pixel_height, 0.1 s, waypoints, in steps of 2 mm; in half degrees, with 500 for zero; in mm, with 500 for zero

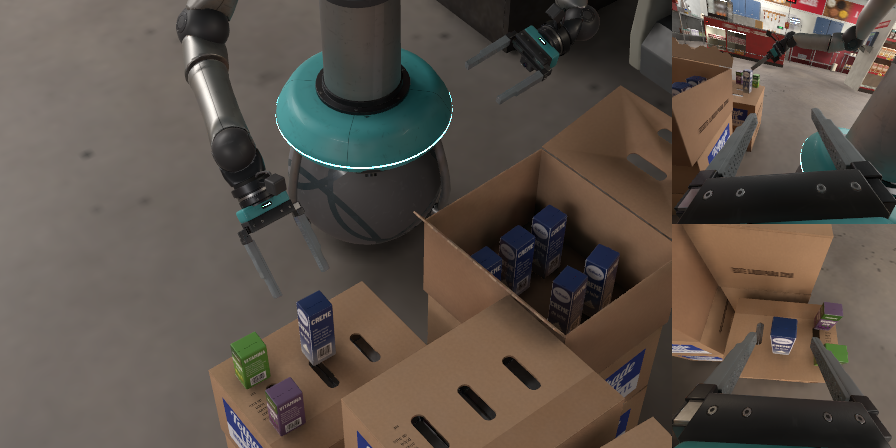R -122 1342 1185, 42 70 -58, -82 1 -58, 80. L 216 1302 1615, -82 12 -56, -57 -29 77, 80. Camera 1843, -3 72 70, 100 5 0

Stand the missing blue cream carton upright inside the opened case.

R309293241 L486079271
